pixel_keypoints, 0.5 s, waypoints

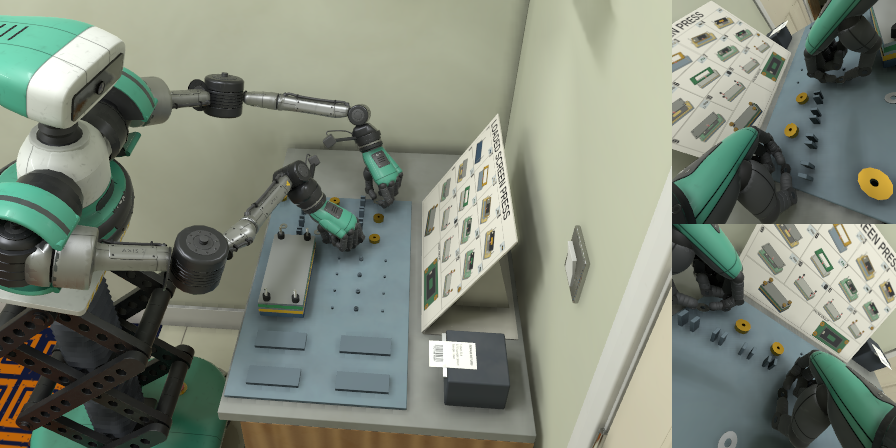R 14 53 1565, 2 76 65, 96 16 -21, 4, tips 17 32 107, 18 60 108, 7 43 72, -10 40 64, -21 39 58. L 104 -52 1686, 1 75 66, -56 -54 63, 4, tips 18 -32 106, 18 -60 108, 6 -43 72, -10 -40 64, -21 -40 57. Base. Camera 1080, -2 -75 -66

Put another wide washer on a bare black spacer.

R488445440486510442493510444t501504498i500497498m500500494r500500495l500500497 L523393449520453450524459452t499498499i501504499m500500495r500499496l500499496 B500500500
